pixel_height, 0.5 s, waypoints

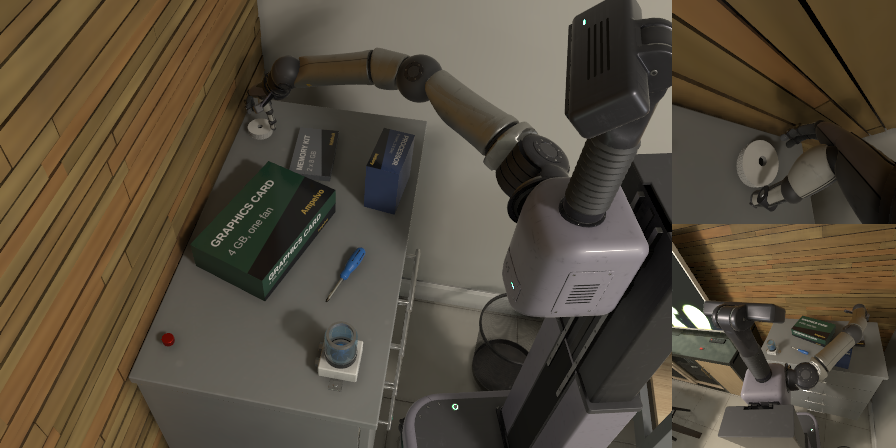R -172 1006 1183, 0 100 0, -67 0 74, 71, tips 12 -2 104, 20 81 105, 6 81 105, -8 34 56. Base. Camera 1048, 0 76 65, 100 -1 0

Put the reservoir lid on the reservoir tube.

R258120033500500500490t500508501i499495501m500496500r500500499 B500500500
